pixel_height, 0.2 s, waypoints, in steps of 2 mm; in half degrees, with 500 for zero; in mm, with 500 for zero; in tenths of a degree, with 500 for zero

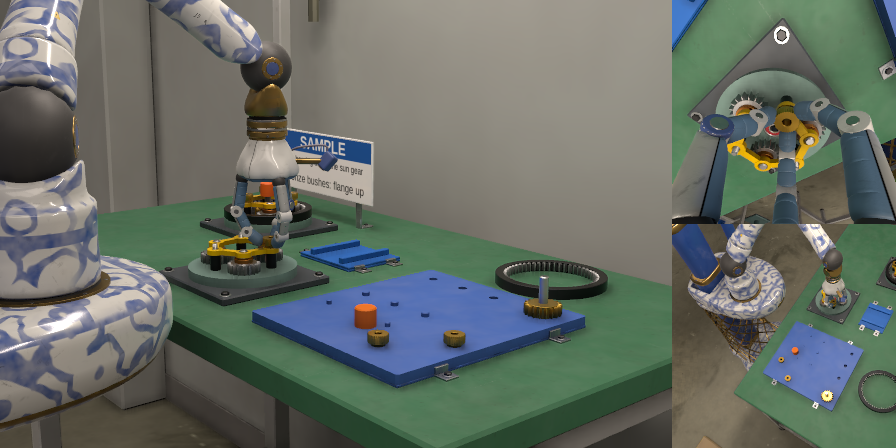R -102 330 1382, 0 100 1, -52 0 -85, 19, tips 0 -16 146, 21 8 145, -10 10 145. Base. Camera 1223, 0 22 98, 100 0 0

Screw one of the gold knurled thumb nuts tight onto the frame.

R268236447500500500485t501522487i467496482m518476482 B500500500
